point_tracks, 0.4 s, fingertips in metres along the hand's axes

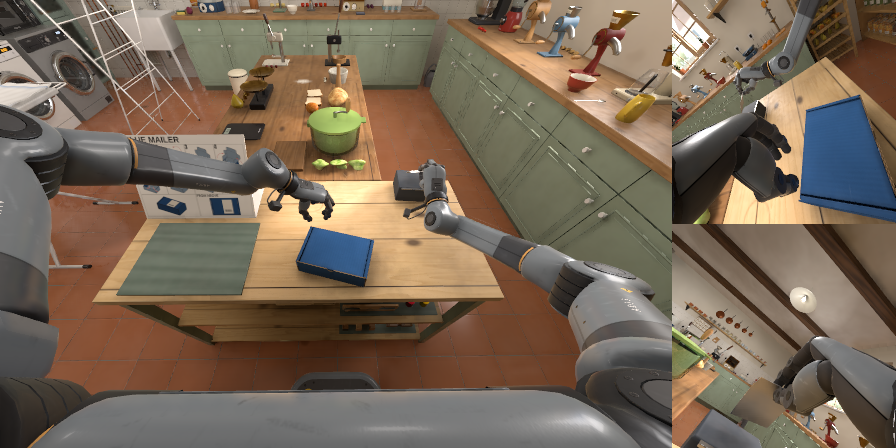R 304 -186 786, 7 -43 90, 2 -90 -43, 0, tips 17 37 123, 24 51 125, 6 54 124, -13 41 63. L -57 -25 678, 3 61 79, -96 25 -16, 32, tips 16 -23 124, 26 -71 125, 6 -71 124, -13 -40 66. Head -1 52. Camera 1453, 0 -62 -78
0: (432.4, 178.7, 0.678)
1: (421.0, 172.9, 0.790)
2: (422.1, 167.2, 0.781)
3 thumb: (0.017, 0.037, 0.123)
4 index: (0.024, 0.051, 0.125)
5 middle: (0.006, 0.054, 0.124)
6 ring: (-0.013, 0.041, 0.063)
10: (311.9, 185.3, 0.584)
11: (308.0, 216.9, 0.674)
12: (324.5, 212.8, 0.682)
13 thumb: (0.016, -0.023, 0.124)
14 index: (0.026, -0.071, 0.125)
15 middle: (0.006, -0.071, 0.124)
16 ring: (-0.013, -0.040, 0.066)
head: (-0.009, 0.901)

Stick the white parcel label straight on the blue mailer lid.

0: (413.7, 192.4, 0.634)
1: (405.7, 184.2, 0.746)
2: (406.8, 178.3, 0.737)
3 thumb: (0.017, 0.038, 0.123)
4 index: (0.024, 0.051, 0.124)
10: (311.8, 185.3, 0.584)
11: (308.0, 216.9, 0.674)
12: (324.4, 212.8, 0.682)
13 thumb: (0.017, -0.023, 0.124)
14 index: (0.026, -0.070, 0.125)
